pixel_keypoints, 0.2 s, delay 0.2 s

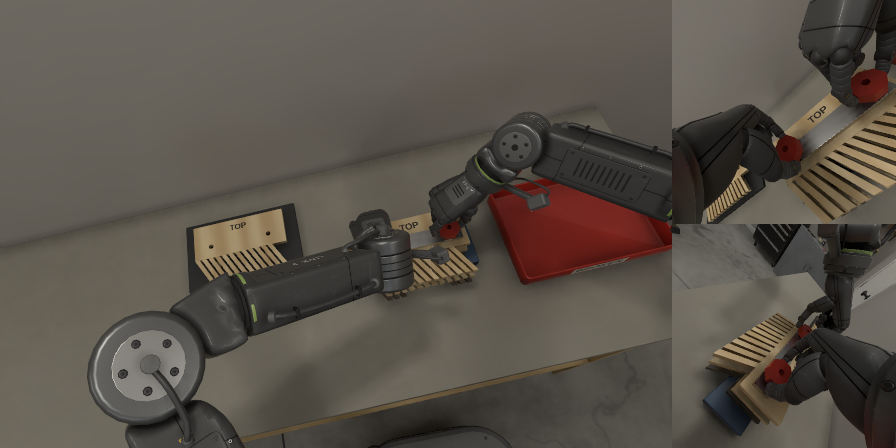R 196 5 745, 13 42 90, -92 38 -4, 18, tips 15 19 104, 13 62 105, 5 38 54, -8 35 48, -18 35 44. L 78 35 747, 12 43 89, 19 87 -45, 18, tips 13 -18 104, 13 -61 105, 5 -37 55, -9 -35 49, -18 -34 44. Base. Camera 814, -11 -43 -90

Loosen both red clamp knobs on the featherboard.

R621453499615499501606511497t497514497i502484496m500500500r499501499l500500499 L543481498548536503540520494t501487497i501514497m500499498r500499498l500499499 B500500500
